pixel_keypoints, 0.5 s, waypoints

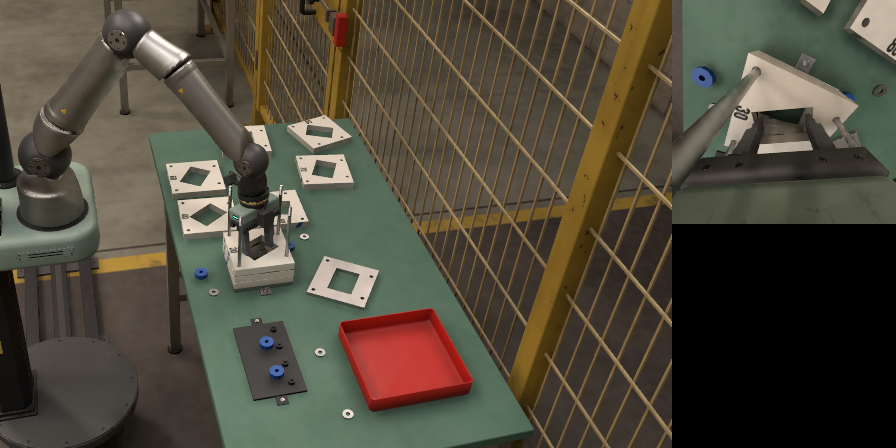R -179 54 1895, 2 85 53, 68 -40 62, 59. Base. Camera 1281, 10 -79 -61

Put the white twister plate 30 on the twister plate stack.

R418467501411543502432525499 B500500500
